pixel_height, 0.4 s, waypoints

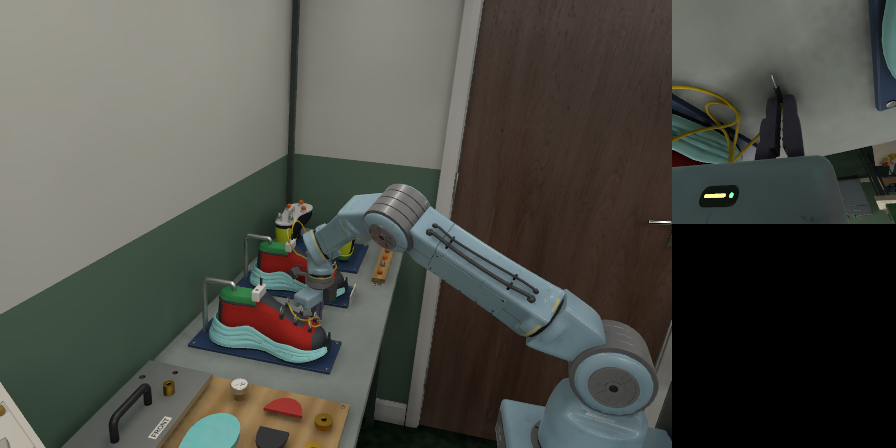R -6 618 1056, 0 100 0, 54 0 84, 4. Camera 630, 2 33 94, 100 -7 0

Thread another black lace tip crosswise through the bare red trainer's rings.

R317311023499496500496
